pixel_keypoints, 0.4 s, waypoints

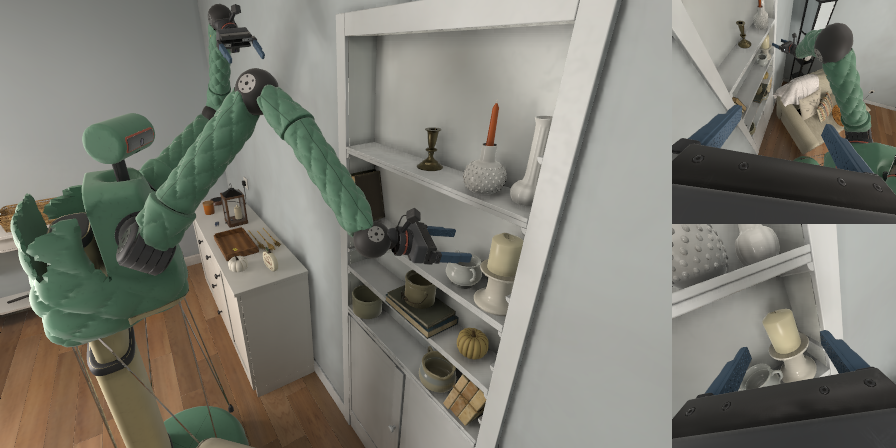R 291 49 865, 99 6 11, 6 52 -85, 95. L -309 -576 1244, 51 81 -29, -81 34 -48, 110. Camera 852, -2 -90 -44

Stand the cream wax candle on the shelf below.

R595543511630525522653561520 L396216499
